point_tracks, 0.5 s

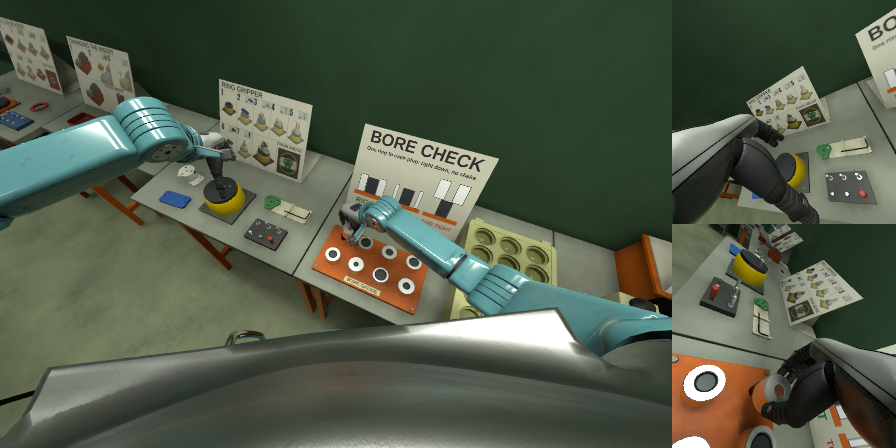R 46 12 770, 0 54 84, -51 -73 46, 42, tips 17 18 125, 22 75 125, 4 75 125. L -258 -118 565, 0 53 85, 11 84 -53, 96, tips 15 12 123, 21 -106 124, 4 -106 125. Base. Camera 1622, 0 -53 -85
0: (351.5, 204.2, 0.668)
1: (354.6, 233.9, 0.755)
2: (344.3, 219.8, 0.784)
3: (0.017, 0.018, 0.125)
4: (0.022, 0.075, 0.125)
5: (0.004, 0.075, 0.125)
10: (201.5, 128.9, 0.463)
11: (222.0, 192.1, 0.534)
12: (228.6, 156.0, 0.595)
13: (0.015, 0.012, 0.123)
14: (0.021, -0.106, 0.124)
15: (0.004, -0.106, 0.125)
base: (0.000, 0.000, 0.000)

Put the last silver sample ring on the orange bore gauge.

0: (343.7, 204.6, 0.678)
1: (346.6, 231.9, 0.769)
2: (338.6, 221.5, 0.790)
3: (0.019, 0.058, 0.111)
4: (0.020, 0.048, 0.117)
5: (0.005, 0.060, 0.120)
10: (201.4, 129.0, 0.463)
11: (222.0, 192.2, 0.533)
12: (228.6, 156.1, 0.595)
